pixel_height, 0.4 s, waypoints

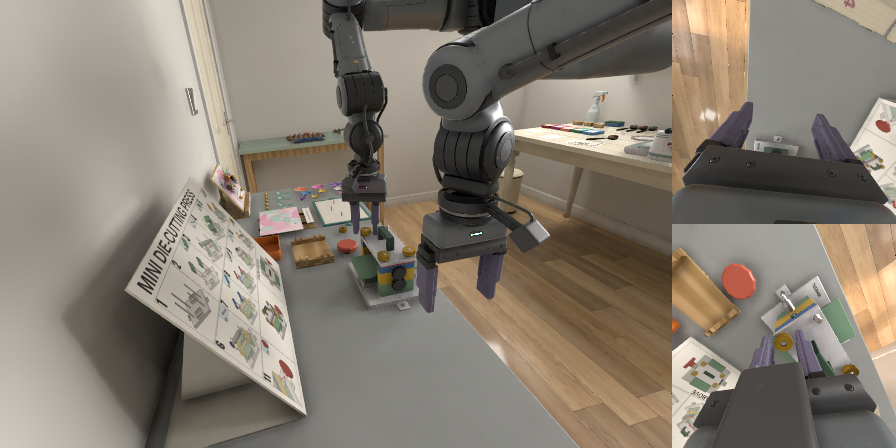R 47 322 657, 0 100 0, 98 0 -21, 33. L 153 293 366, 0 100 0, -97 0 -23, 83. Base. Camera 439, -3 42 90, 100 7 0

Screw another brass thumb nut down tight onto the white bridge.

R365226117500397500500 L455292147500500500500
